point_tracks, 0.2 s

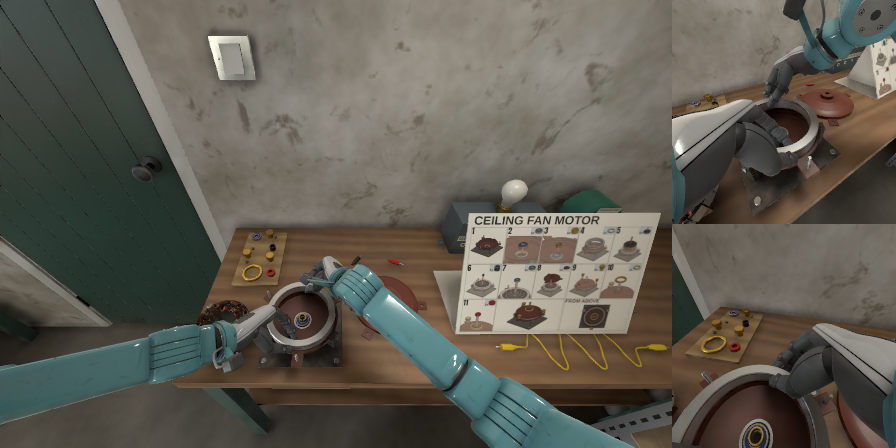R -63 153 646, -58 56 59, 19 -62 76, 7, tips 16 33 124, 23 55 125, 6 57 124. L -96 247 543, 59 66 46, -18 66 -73, 8, tips 13 -33 124, 18 -55 125, 4 -57 125. Base. Head 0 43. Camera 631, 0 -73 -68
0: (337.6, 261.1, 0.575)
1: (308.4, 288.0, 0.635)
2: (311.3, 279.3, 0.656)
3: (0.016, 0.033, 0.124)
4: (0.023, 0.055, 0.125)
5: (0.006, 0.057, 0.124)
10: (247.0, 311.2, 0.488)
11: (287.3, 346.7, 0.533)
12: (291.5, 333.3, 0.554)
13: (0.013, -0.033, 0.124)
14: (0.018, -0.055, 0.125)
15: (0.004, -0.057, 0.125)
base: (0.000, 0.000, 0.000)
head: (-0.002, 0.750)

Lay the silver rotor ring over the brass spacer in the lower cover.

0: (338.0, 261.4, 0.577)
1: (309.2, 287.3, 0.640)
2: (311.3, 281.0, 0.655)
3: (0.021, 0.062, 0.111)
4: (0.020, 0.039, 0.117)
5: (0.005, 0.054, 0.124)
10: (246.8, 311.5, 0.487)
11: (287.8, 345.0, 0.535)
12: (290.7, 335.6, 0.549)
13: (0.018, -0.056, 0.114)
14: (0.020, -0.040, 0.118)
15: (0.004, -0.047, 0.120)
head: (-0.003, 0.748)
